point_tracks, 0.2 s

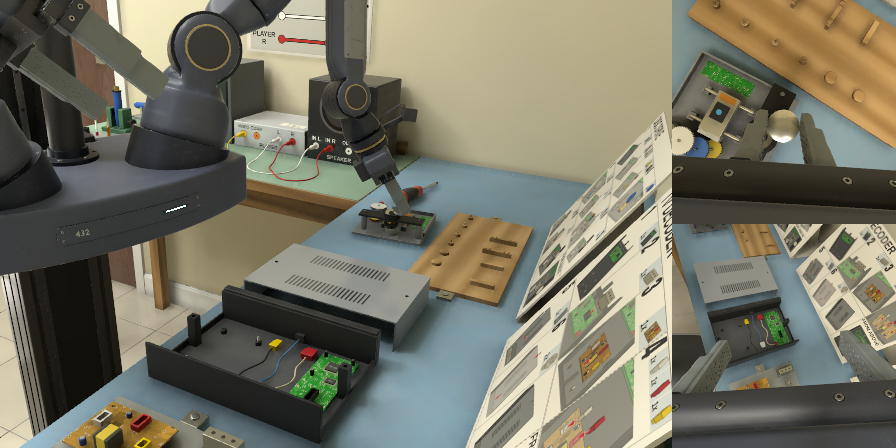R -184 -110 485, 63 51 59, 68 0 -73, 110. L 124 -38 1085, 48 81 35, 4 38 -92, 32. Base. Camera 454, 4 -92 -38
0: (-26.2, -15.8, 0.415)
1: (87.5, 103.4, 0.533)
2: (151.0, 77.7, 0.438)
10: (371.9, 148.1, 1.043)
11: (402.9, 207.4, 1.061)
12: (399.0, 197.9, 1.109)
base: (0.000, 0.000, 0.000)

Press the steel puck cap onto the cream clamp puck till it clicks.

0: (-26.2, -15.4, 0.415)
1: (87.7, 103.5, 0.533)
2: (151.1, 77.8, 0.438)
10: (365.1, 145.3, 1.061)
11: (395.4, 202.4, 1.086)
12: (391.8, 195.0, 1.125)
